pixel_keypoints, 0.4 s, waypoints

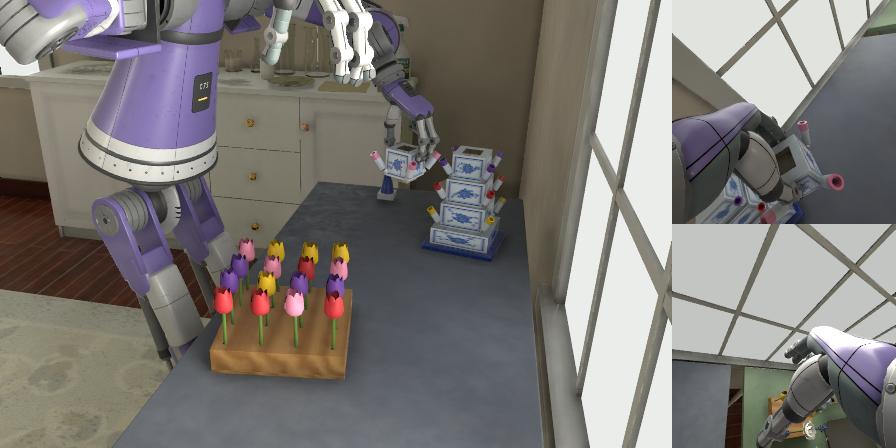R -20 -151 582, -1 92 40, 73 28 -62, 96, tips 15 -12 123, 21 106 124, 4 106 125, -13 107 122. L 140 -141 1251, -1 92 40, -78 -26 57, 52, tips 15 -11 124, 24 -77 125, 6 -78 125, -11 -43 55. Base. Camera 622, 1 -92 -40

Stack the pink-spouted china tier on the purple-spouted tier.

R476094500435242500524264500 L606254521589343514615348526t501478497i499511498m499511497r500500500 B500500500
